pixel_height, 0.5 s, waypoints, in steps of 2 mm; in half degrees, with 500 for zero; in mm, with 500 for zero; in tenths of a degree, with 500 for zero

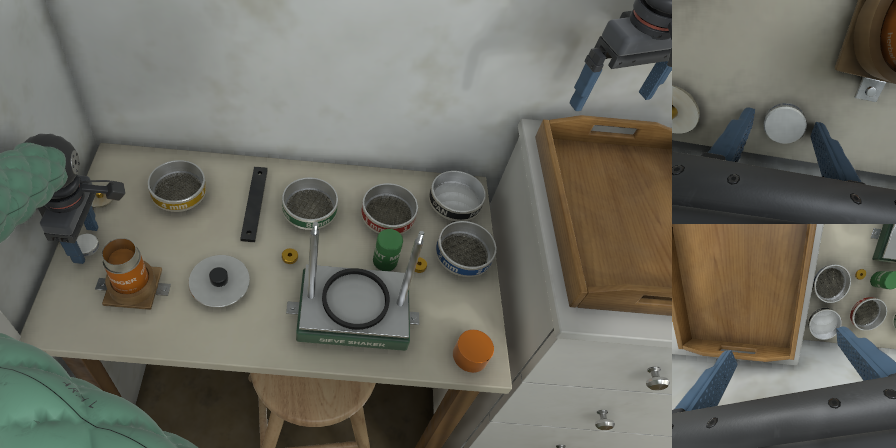R 448 560 681, 0 100 0, -96 0 -28, 110. L -398 910 625, 0 100 0, -8 0 -100, 63. Base. Camera 1709, 5 80 60, 100 -7 0

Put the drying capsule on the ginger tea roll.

R613094574500500500500 L082236405500500500477 B500500500
